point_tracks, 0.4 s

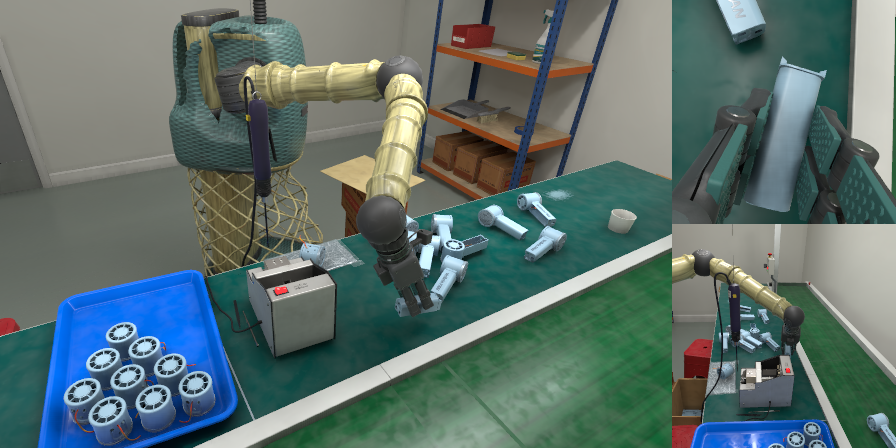R 166 156 907, 37 70 60, 30 52 -80, 28. Camera 672, 2 -85 -52
0: (398.2, 260.0, 0.835)
1: (409.7, 290.1, 0.926)
2: (420.0, 305.3, 0.888)

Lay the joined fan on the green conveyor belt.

0: (396.5, 236.0, 0.842)
1: (394.7, 270.6, 0.935)
2: (400.2, 282.6, 0.909)
